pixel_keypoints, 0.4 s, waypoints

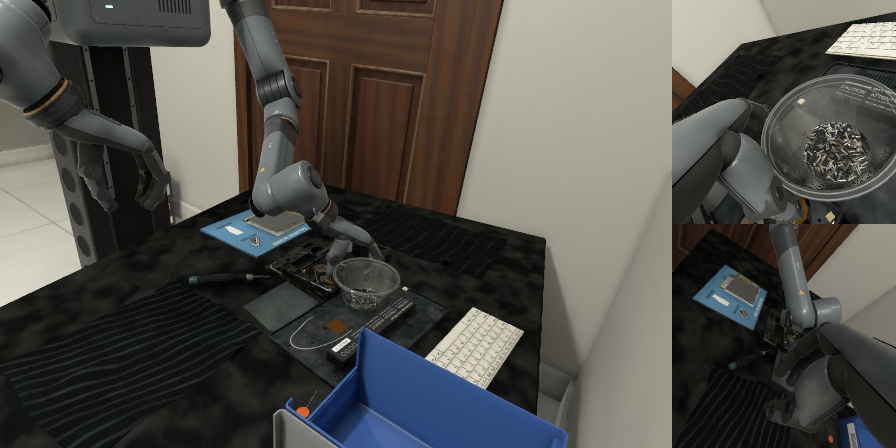R -298 -37 574, -6 90 44, 75 -25 62, 27, tips 17 25 124, 26 69 125, 6 69 125, -15 69 121. L 34 107 804, -1 95 30, -89 13 -43, 21, tips 17 -21 107, 26 -72 109, 6 -44 75, -13 -40 67. Base. Camera 960, 7 -90 -44

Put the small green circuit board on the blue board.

R276332500271465498310454503t500500500i500500500m500500500r500500500 L518493507507580506528575509t500500500i500500500m500500500r500500500 B500500500
